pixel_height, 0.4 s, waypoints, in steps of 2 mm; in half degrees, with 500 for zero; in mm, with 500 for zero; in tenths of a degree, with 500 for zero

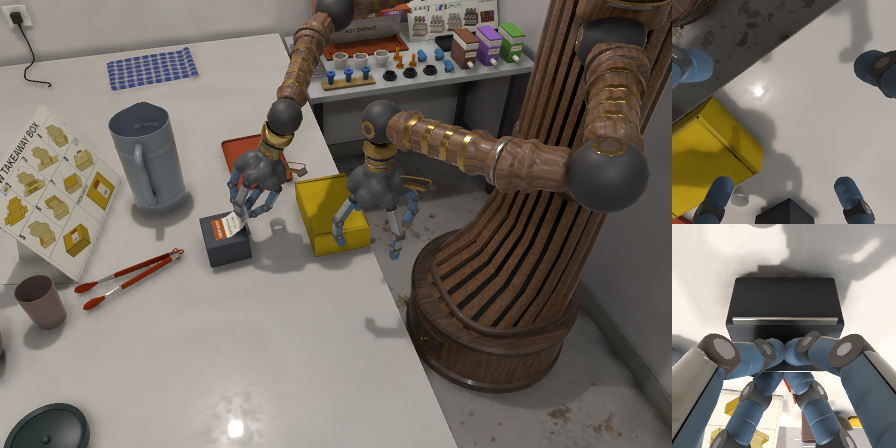R -241 965 1054, -43 89 -15, -36 -32 -88, 4, tips 0 -12 178, 12 1 178, 0 12 178, -12 0 177. L 85 879 898, 0 100 0, 42 0 -91, 150, tips 0 85 179, 85 0 178, 0 -85 179, -85 0 179. Base. Camera 1836, 0 69 72, 100 0 0

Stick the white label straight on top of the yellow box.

R230199456506500485496t500504497i493500496m501492495r506500497 L375227478500500500501t500500500i500500500m500500500r500500500 B500500500
